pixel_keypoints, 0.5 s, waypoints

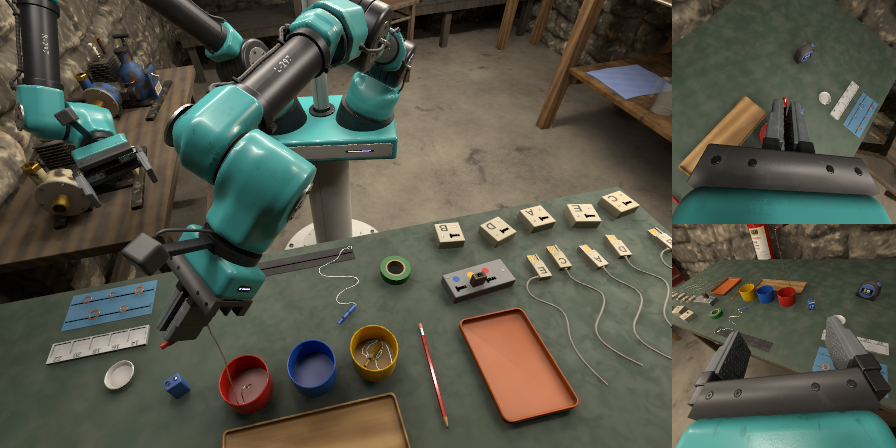R -395 -73 660, 61 68 -40, -79 48 -39, 94. L -173 112 400, -55 83 12, -68 -52 52, 7. Camera 633, -6 -68 -73

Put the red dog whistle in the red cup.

R264382500 L399627713392707787401719804
